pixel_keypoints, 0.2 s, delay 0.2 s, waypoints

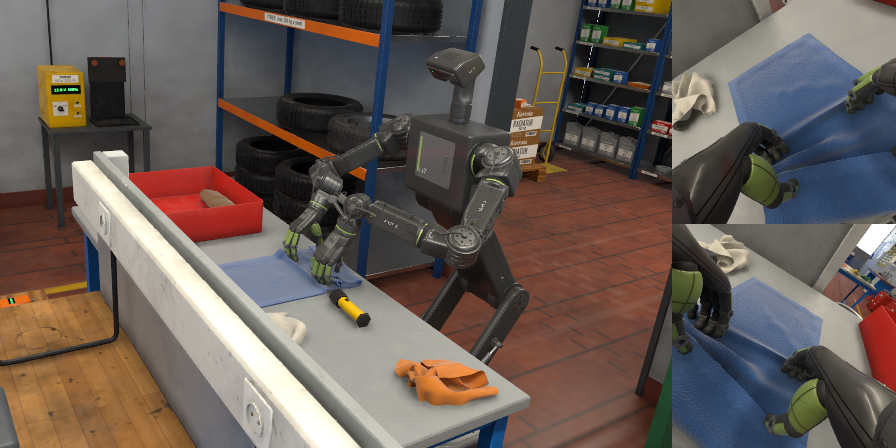R -88 91 1991, 5 97 24, -85 17 -50, 64, tips 15 7 124, 21 86 125, 4 85 125, -13 87 121, -28 89 109. L -19 137 1871, 9 77 63, 83 -41 38, 37, tips 15 -22 124, 21 -75 125, 4 -73 125, -12 -72 121, -28 -74 110. Base. Camera 1670, 8 -93 -36

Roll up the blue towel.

R466488500481542500459549503t500500500m500499501r500500500l500500500 L490523502499569499484578500t500494499i500506500m500503500r500505500l501506500 B501500500
